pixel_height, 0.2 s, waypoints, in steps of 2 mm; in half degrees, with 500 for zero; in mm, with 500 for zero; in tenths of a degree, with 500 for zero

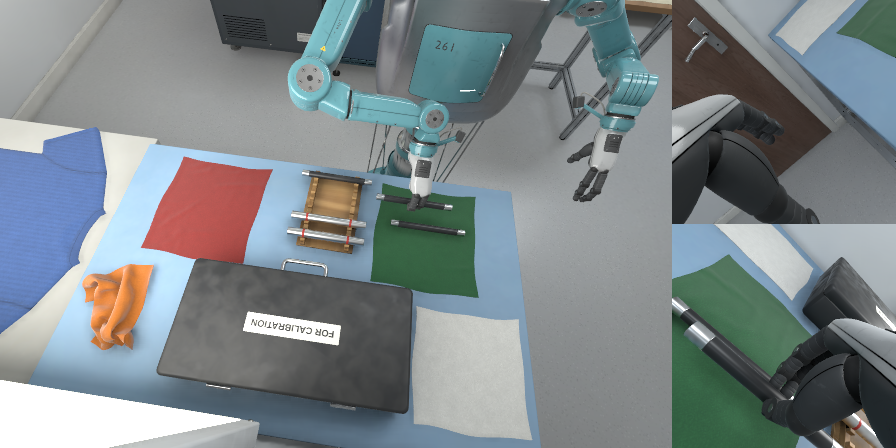R 233 764 475, 0 100 2, -16 2 -99, 11, tips 15 34 123, 21 60 125, 5 61 125. L 638 703 512, 0 100 2, 14 -2 99, 96, tips 15 12 123, 21 -106 124, 4 -106 125. Base. Camera 1683, 3 89 46, 100 -3 0

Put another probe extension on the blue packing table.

R425202458499500500489t502516494i500489496m500493497 L575177490 B500500500
